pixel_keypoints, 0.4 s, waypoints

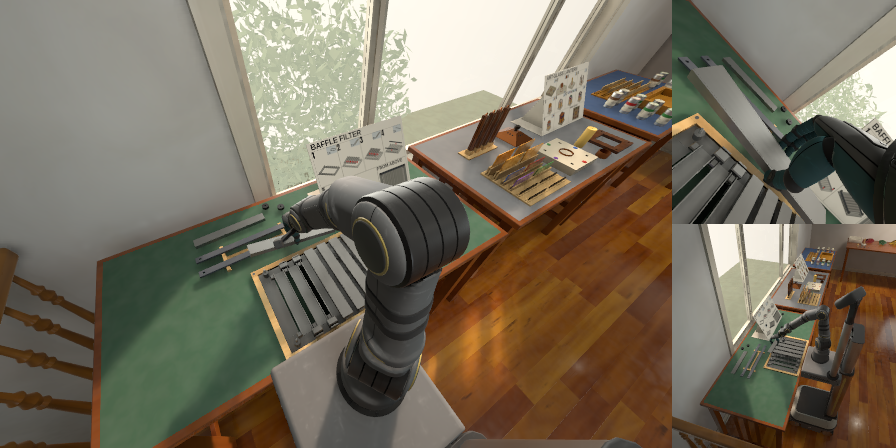R -122 36 726, 0 65 76, -50 -66 56, 30, tips 12 18 104, 17 60 105, 3 61 105. Base. Camera 743, 0 -65 -76

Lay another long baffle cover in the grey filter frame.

R451474501460523506455510495t501510498i500494499m500497499 B487538500
